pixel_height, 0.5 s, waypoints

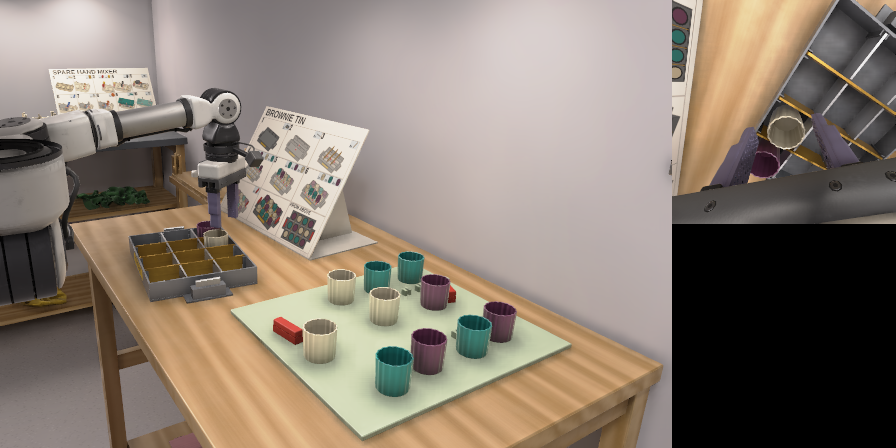R -219 373 1122, 0 100 0, -32 0 -95, 59. Base. Camera 467, 1 32 95, 100 -3 0

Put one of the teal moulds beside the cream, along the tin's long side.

R307226105500499500503
